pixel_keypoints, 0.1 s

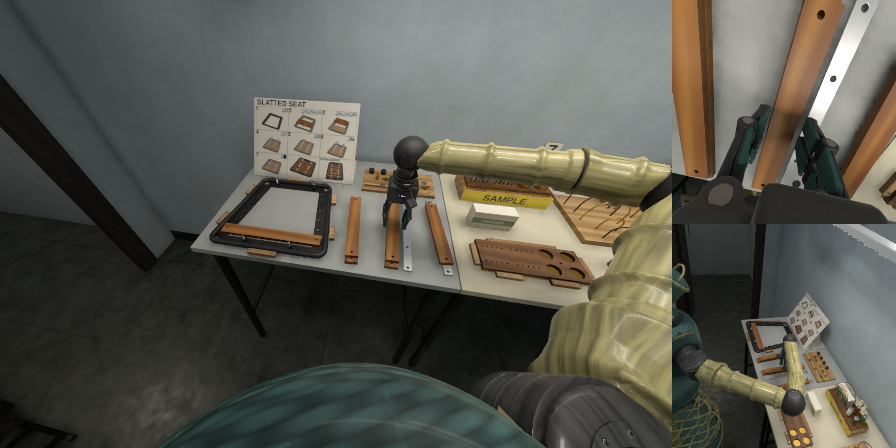R 189 -15 782, 0 70 71, 98 13 -13, 46. Base. Head -18 45. Camera 593, 0 -71 -71

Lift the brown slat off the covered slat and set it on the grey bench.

R564454516546496514567499514 B500500500 E501500
